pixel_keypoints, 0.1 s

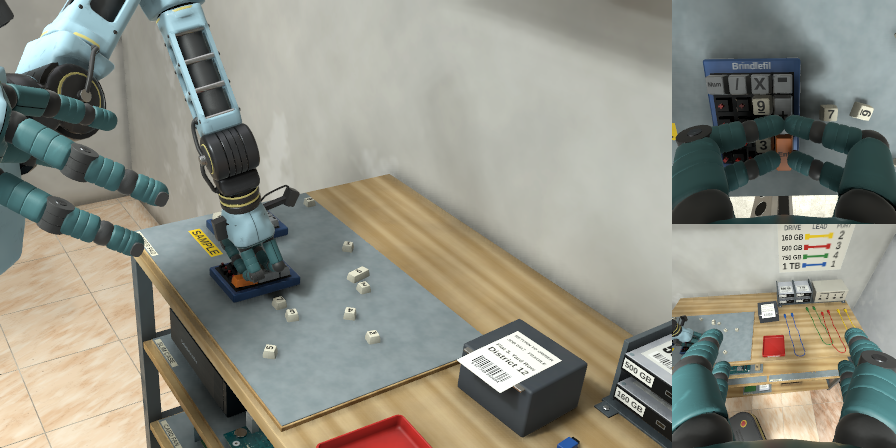R -156 -34 555, 76 26 60, 46 45 -77, 112, tips 19 -66 131, 19 66 131, -19 66 131, -19 -66 131. L -122 81 1242, 12 82 55, 51 43 -75, 0, tips 19 7 108, 19 -7 108, -19 -11 108, -19 11 109. Base. Camera 705, 5 -88 -48

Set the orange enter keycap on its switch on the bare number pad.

R115337500 L407480500426583496417569503t500507501i500493501m500496501r500504501 B500500500
